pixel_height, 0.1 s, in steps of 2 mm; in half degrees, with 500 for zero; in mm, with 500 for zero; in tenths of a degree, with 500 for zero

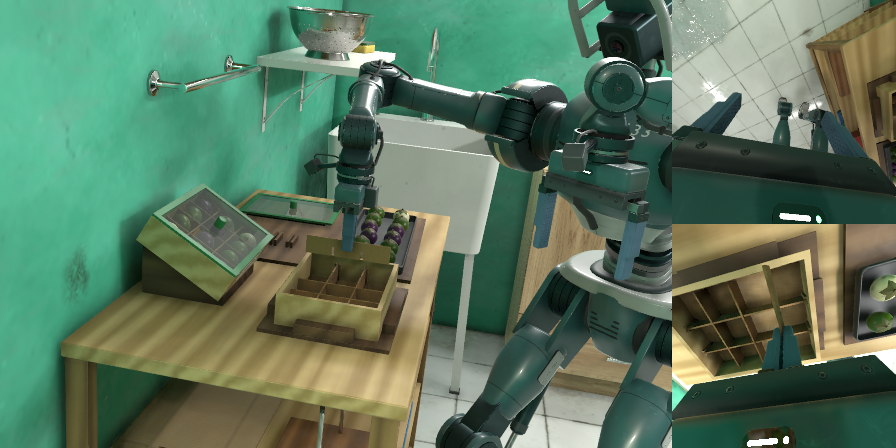R 64 450 1329, 1 100 0, 21 -1 98, 2. L 333 288 892, 0 100 0, -61 0 79, 110. Base. Camera 1318, 3 30 95, 100 -9 0

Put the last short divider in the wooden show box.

R348247432500499501498 L580252515 B500500500
